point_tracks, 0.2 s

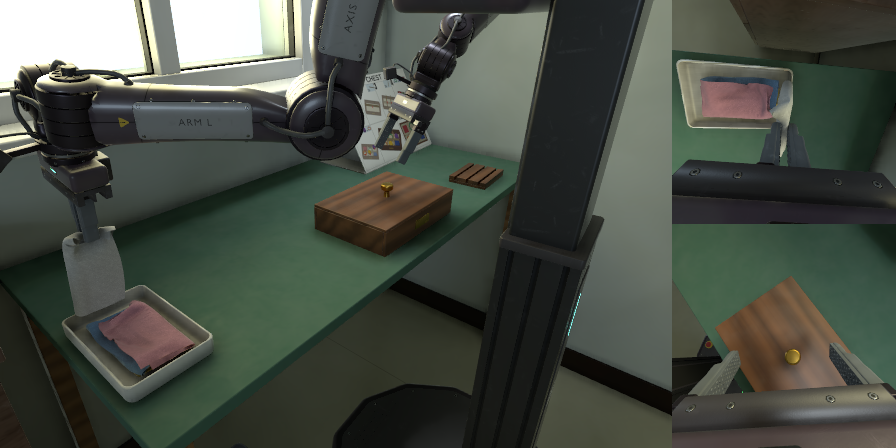R 124 -167 993, -44 86 27, -32 -43 85, 110. L -372 10 657, -10 84 53, -76 -41 51, 8. Base. Camera 482, 0 -89 -45
0: (415.7, 99.9, 0.961)
1: (402.7, 157.9, 0.938)
2: (378.2, 141.5, 1.048)
10: (69.5, 155.8, 0.594)
11: (82.8, 226.1, 0.664)
12: (91.4, 233.7, 0.650)
base: (0.000, 0.000, 0.000)

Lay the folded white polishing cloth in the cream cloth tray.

0: (415.7, 99.9, 0.962)
1: (402.7, 157.9, 0.938)
2: (378.2, 141.5, 1.048)
10: (72.2, 162.0, 0.598)
11: (85.1, 231.2, 0.668)
12: (93.8, 239.1, 0.653)
